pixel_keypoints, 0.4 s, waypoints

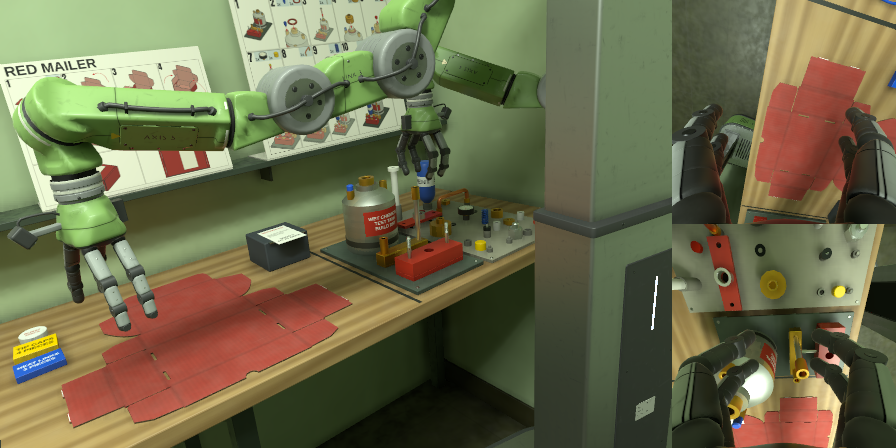R 206 -127 1179, 10 94 31, 55 21 -81, 59, tips 19 -37 147, 18 38 147, -18 38 147, -18 -38 146. L -309 107 688, 12 94 31, -73 -13 67, 126, tips 18 74 147, 18 -74 147, -18 -74 147, -18 74 147. Base. Camera 458, -12 -94 -31

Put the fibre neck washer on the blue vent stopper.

R646368521633440512662443529t500500500i500499500m500500500r500501500 L253491500256597500301633500 B500500500
